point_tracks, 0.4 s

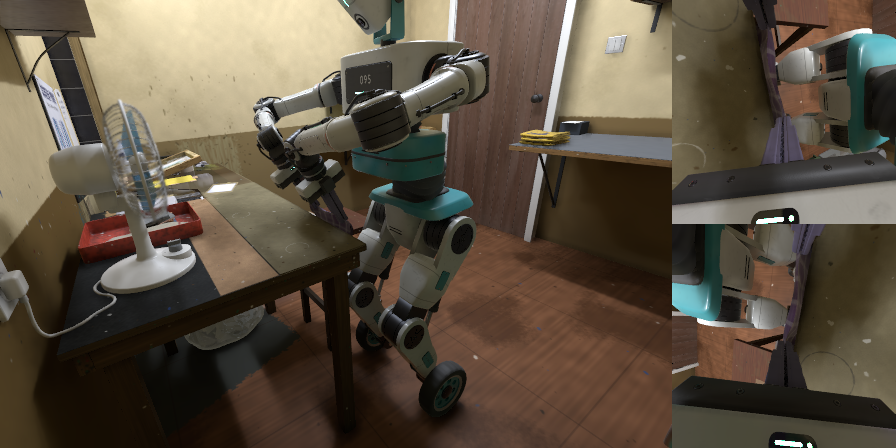R -72 -68 1076, 48 71 51, -71 66 -25, 2. L 17 -19 945, 42 68 60, 72 -65 24, 2. Base. Camera 1134, -6 -92 -38
0: (294.3, 174.6, 1.015)
1: (315.9, 200.6, 1.079)
2: (311.2, 204.8, 1.073)
10: (322.9, 186.0, 0.873)
11: (343.5, 214.1, 0.947)
12: (338.1, 218.9, 0.942)
base: (0.000, 0.000, 0.000)

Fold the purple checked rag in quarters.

0: (286.1, 179.7, 1.002)
1: (308.6, 205.2, 1.068)
2: (303.6, 209.7, 1.063)
10: (312.7, 191.7, 0.863)
11: (335.1, 219.3, 0.937)
12: (329.4, 224.5, 0.931)
